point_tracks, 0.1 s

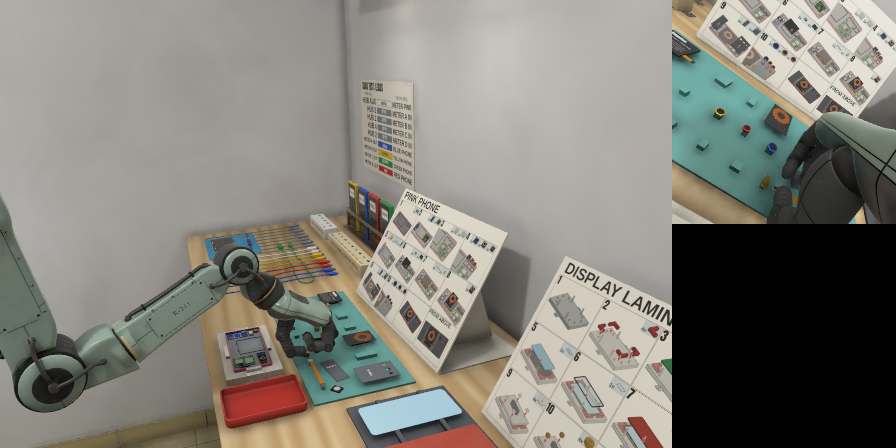R -52 268 1123, 8 95 30, 96 -15 22, 3, tips 22 40 129, 24 72 130, 8 52 89, -14 49 80. Camera 603, -5 -95 -29
0: (304.1, 301.3, 1.087)
1: (304.1, 355.9, 1.121)
2: (315.0, 353.7, 1.126)
3: (0.022, 0.040, 0.129)
4: (0.024, 0.072, 0.130)
5: (0.008, 0.052, 0.089)
6: (-0.014, 0.049, 0.080)

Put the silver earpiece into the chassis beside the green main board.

0: (304.2, 302.3, 1.087)
1: (304.2, 356.8, 1.121)
2: (315.1, 354.6, 1.126)
5: (0.007, 0.052, 0.090)
